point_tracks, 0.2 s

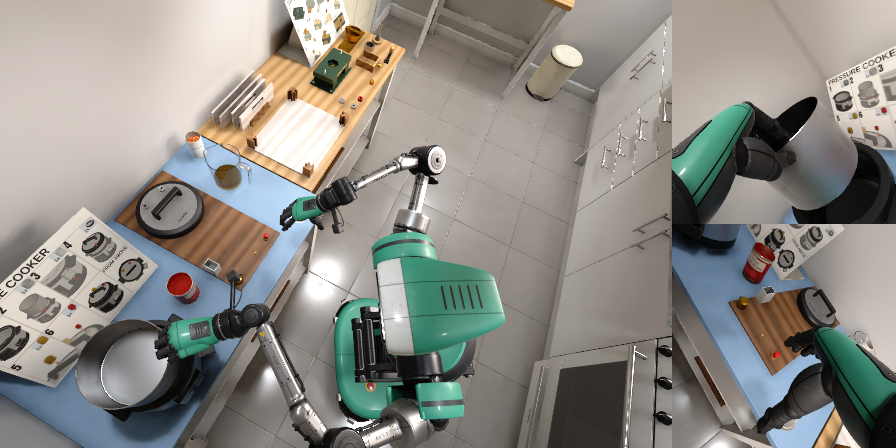R -105 10 1114, -13 45 88, -99 -2 -13, 96, tips 15 -12 123, 21 106 124, 4 106 125, -13 107 122, -28 104 102. L -382 268 804, -68 48 55, 66 10 74, 0, tips 17 -41 123, 21 -56 125, 6 -52 126, -13 -56 121, -27 -49 109. Base. Camera 1986, 13 -45 -88
0: (303.6, 207.5, 1.008)
1: (320.1, 226.4, 1.122)
2: (283.3, 225.9, 1.107)
3: (0.015, -0.012, 0.123)
4: (0.021, 0.106, 0.124)
5: (0.004, 0.106, 0.125)
6: (-0.013, 0.107, 0.122)
7: (-0.028, 0.104, 0.102)
10: (192.0, 323.5, 0.739)
11: (172.0, 340.2, 0.812)
12: (163.1, 341.4, 0.797)
13: (0.017, -0.041, 0.123)
14: (0.021, -0.056, 0.125)
15: (0.006, -0.052, 0.126)
16: (-0.013, -0.056, 0.121)
17: (-0.027, -0.049, 0.109)
base: (0.000, 0.000, 0.000)

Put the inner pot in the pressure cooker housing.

0: (303.8, 207.5, 1.009)
1: (320.2, 226.4, 1.122)
2: (283.4, 225.9, 1.107)
10: (193.8, 321.5, 0.757)
11: (174.1, 338.9, 0.829)
12: (165.4, 339.7, 0.815)
13: (0.019, -0.078, 0.101)
14: (0.019, -0.030, 0.112)
15: (0.005, -0.037, 0.117)
16: (-0.012, -0.053, 0.119)
17: (-0.027, -0.050, 0.109)
